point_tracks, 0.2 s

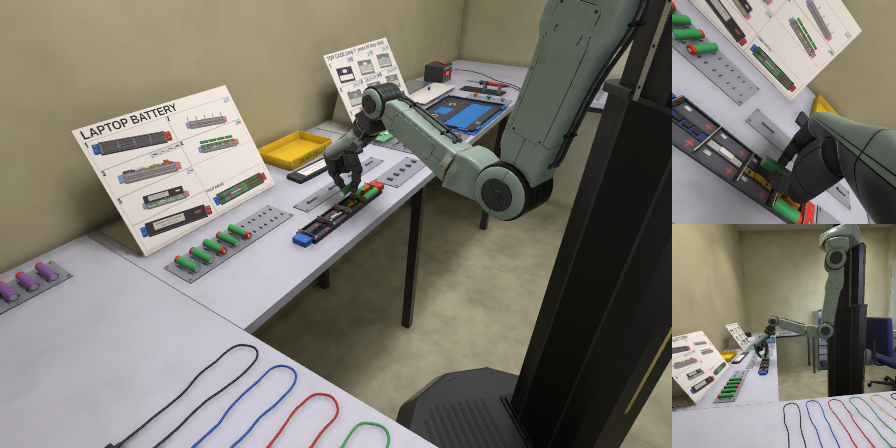R 31 -100 1125, 18 79 58, -79 -24 56, 4, tips 20 39 148, 22 71 150, 8 54 76, -13 51 68. Base. Camera 1334, -2 -84 -54
0: (338.8, 142.6, 1.055)
1: (350.7, 185.3, 1.118)
2: (343.1, 183.5, 1.132)
3: (0.020, 0.039, 0.148)
4: (0.022, 0.071, 0.150)
5: (0.008, 0.054, 0.076)
6: (-0.013, 0.051, 0.068)
base: (0.000, 0.000, 0.000)

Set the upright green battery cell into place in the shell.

0: (335.4, 146.7, 1.057)
1: (347.7, 189.0, 1.120)
2: (341.5, 187.6, 1.131)
3: (0.022, 0.053, 0.144)
4: (0.023, 0.059, 0.146)
5: (0.008, 0.054, 0.075)
6: (-0.013, 0.051, 0.067)
base: (0.000, 0.000, -0.001)
